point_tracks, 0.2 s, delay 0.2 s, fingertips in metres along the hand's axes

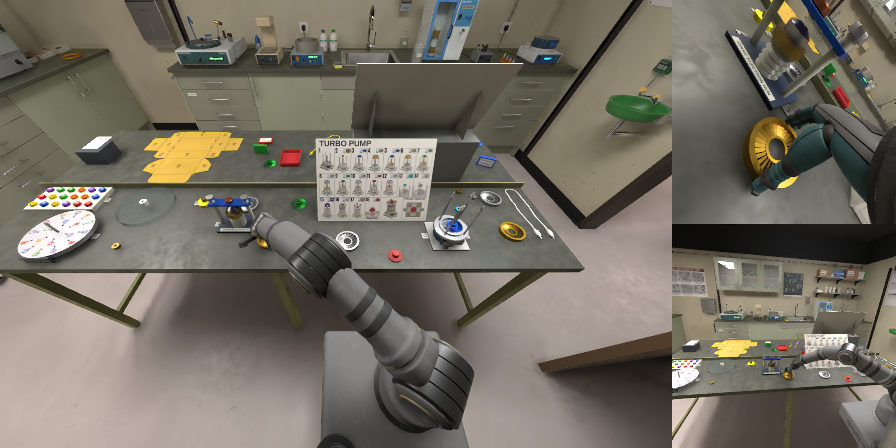R -252 51 835, -1 63 78, -35 -73 59, 81, tips 13 -10 103, 18 83 105, 3 84 105. Base. Head 0 50. Camera 688, 0 -64 -77
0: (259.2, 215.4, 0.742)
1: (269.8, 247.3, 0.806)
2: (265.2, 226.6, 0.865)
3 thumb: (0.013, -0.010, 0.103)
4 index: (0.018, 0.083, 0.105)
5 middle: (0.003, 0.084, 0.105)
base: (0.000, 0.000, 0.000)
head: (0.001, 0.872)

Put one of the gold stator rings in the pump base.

0: (271.3, 201.0, 0.694)
1: (280.5, 234.5, 0.761)
2: (276.4, 216.3, 0.812)
3 thumb: (0.014, 0.015, 0.107)
4 index: (0.017, 0.067, 0.106)
5 middle: (0.004, 0.074, 0.105)
